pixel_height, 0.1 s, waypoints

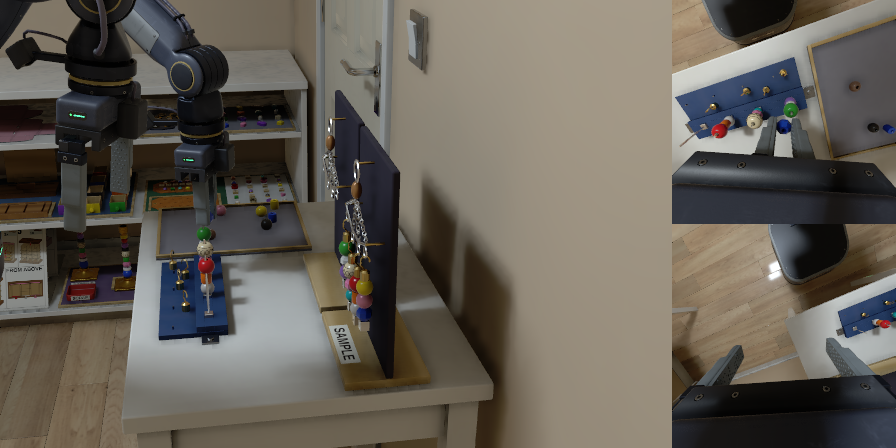R -251 326 855, -12 99 0, 14 2 99, 110. L -198 493 1232, 0 100 1, 22 -1 98, 18. Base. Camera 594, 0 38 92, 100 0 0

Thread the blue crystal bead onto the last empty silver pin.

R098198268 L205227100499485500496 B499500500
